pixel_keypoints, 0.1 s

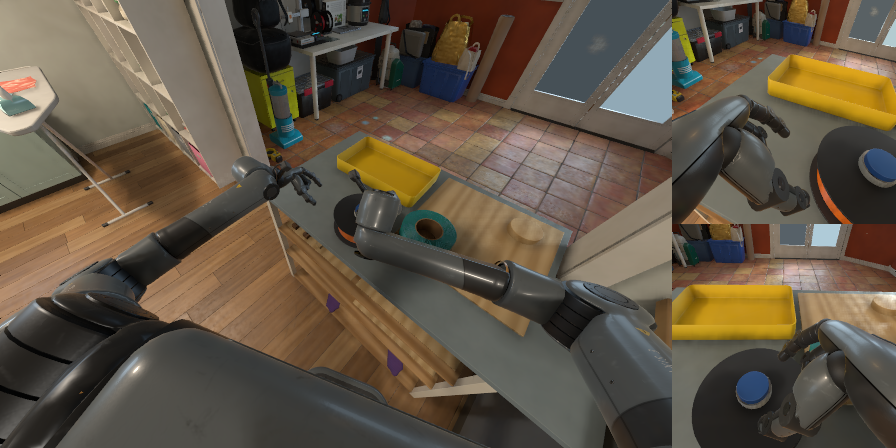R 105 -47 654, -32 17 93, 87 -34 36, 46, tips 16 4 124, 27 88 125, 6 44 72, -13 41 65. L -71 -102 728, 64 55 53, -8 74 -67, 44, tips 17 -5 124, 27 -87 125, 6 -44 75, -13 -40 67. Base. Camera 1438, 0 -63 -78

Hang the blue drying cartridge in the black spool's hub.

R564461435527486443549473450t500500500i500500500m500499503r500499502 L450414500t500500500i500499500m500500500r500500500 B500500500
